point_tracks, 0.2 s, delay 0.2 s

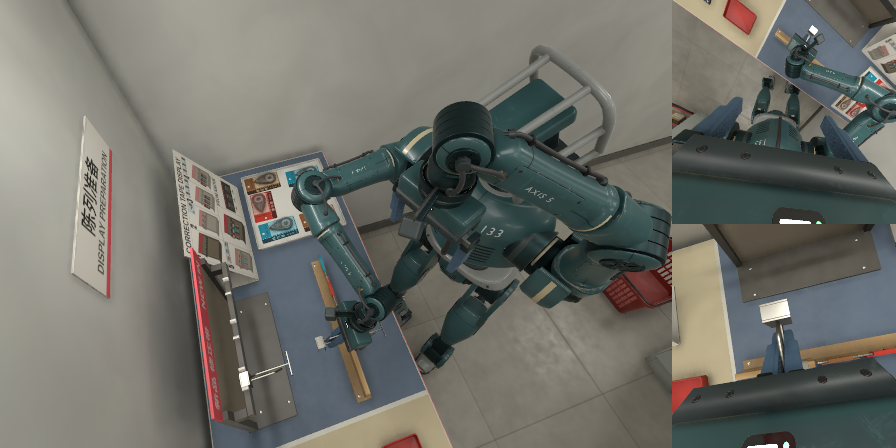R -9 305 926, -51 61 61, -32 -79 52, 4. L 139 22 562, 1 55 84, -64 -64 43, 110. Base. Camera 1106, -1 -55 -84
0: (356.9, 320.0, 0.853)
1: (332.9, 344.9, 0.920)
2: (330.0, 336.0, 0.932)
10: (441.6, 189.0, 0.461)
11: (393.9, 211.2, 0.589)
12: (455.8, 265.3, 0.534)
base: (0.000, 0.000, 0.000)

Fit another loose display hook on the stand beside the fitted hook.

0: (318.2, 306.8, 0.810)
1: (296.4, 333.2, 0.879)
2: (294.2, 325.5, 0.889)
10: (441.3, 189.1, 0.461)
11: (393.7, 211.3, 0.589)
12: (455.6, 265.4, 0.534)
